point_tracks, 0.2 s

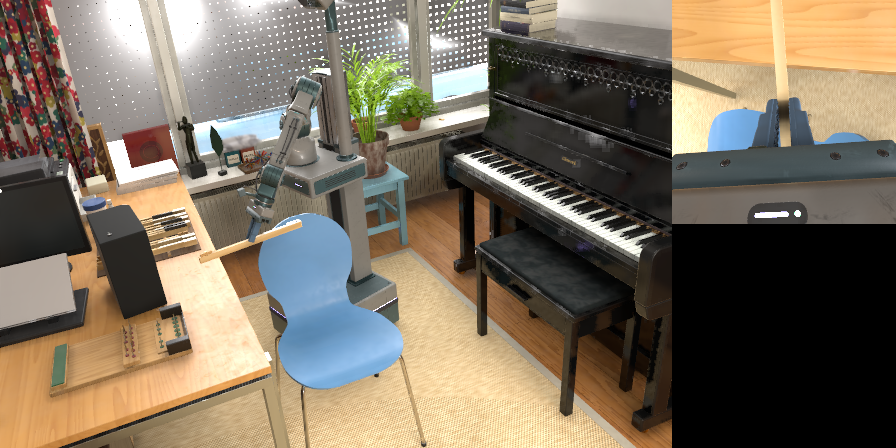R -291 47 1997, -35 92 16, -51 -33 80, 10. Base. Camera 1039, -12 -89 -44
0: (261.3, 204.0, 1.979)
1: (251.6, 238.2, 1.985)
2: (248.1, 235.2, 2.010)
base: (0.000, 0.000, 0.000)

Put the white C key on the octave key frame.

0: (271.9, 213.7, 1.937)
1: (260.0, 247.1, 1.955)
2: (258.4, 244.7, 1.972)
